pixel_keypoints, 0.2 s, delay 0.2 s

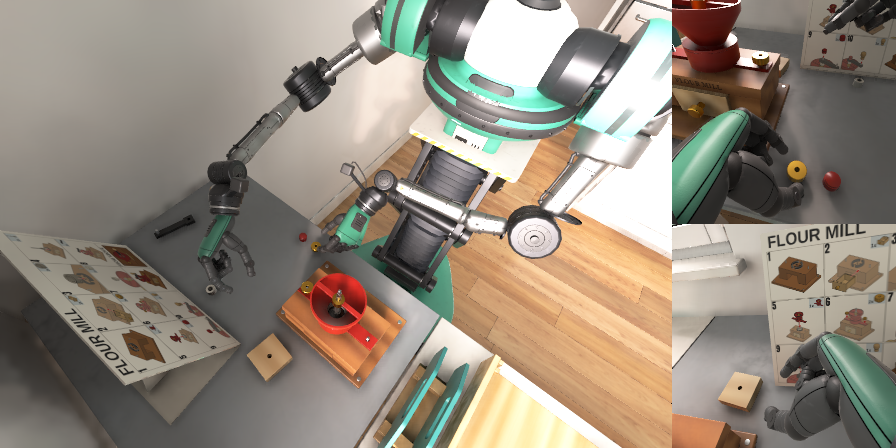R -201 115 678, 46 83 31, -72 55 -42, 23, tips 15 20 124, 15 73 125, 6 43 74, -10 40 66, -21 39 60. L -33 42 857, -64 34 68, 17 -81 56, 24, tips 15 -19 124, 15 -72 125, 6 -44 74, -10 -40 65, -22 -39 60. Base. Camera 775, 5 -57 -82

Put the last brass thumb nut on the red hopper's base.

R369510500410573498395590502t500499500i500501500m500500500r500500500l500500500 L516502506487513508483538503t500501500i500497500m500501501r500501500l500500500 B500500500
